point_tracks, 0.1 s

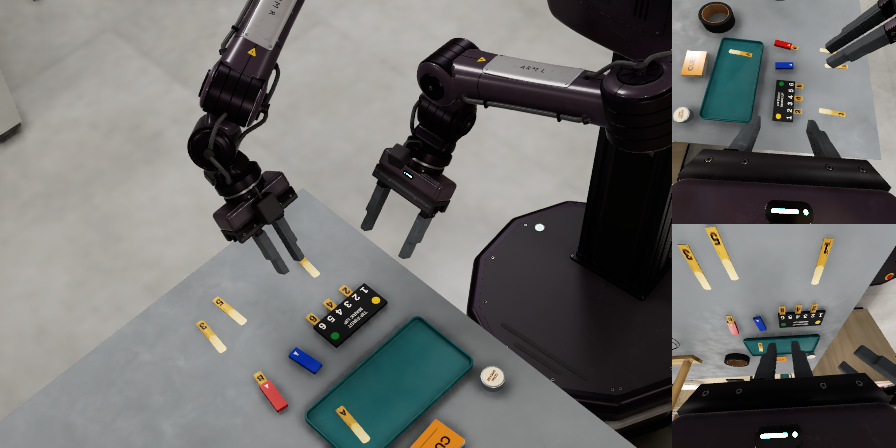R -70 51 1630, 47 80 38, 69 -60 41, 21. L 76 18 1650, -38 84 38, -71 -53 47, 66. Camera 1437, -6 -61 -79
0: (245.7, 191.7, 1.584)
1: (276.9, 267.0, 1.622)
2: (296.7, 249.8, 1.638)
10: (420.3, 164.8, 1.604)
11: (365.8, 219.7, 1.670)
12: (408.4, 251.0, 1.629)

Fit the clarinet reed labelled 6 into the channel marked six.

done
